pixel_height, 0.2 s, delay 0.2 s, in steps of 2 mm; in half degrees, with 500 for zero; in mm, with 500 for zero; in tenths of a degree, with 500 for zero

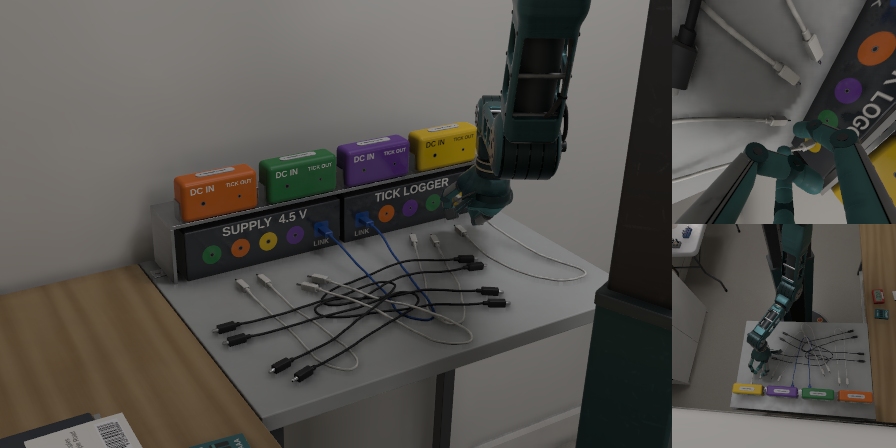R 241 701 1525, -17 77 62, -20 -64 74, 32, tips 0 29 106, 18 11 152, -19 11 152. Base. Camera 1563, 0 43 90, 100 0 0

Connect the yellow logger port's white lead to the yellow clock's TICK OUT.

R463232415500507500501t500500500i500500500m500500500 B500500500
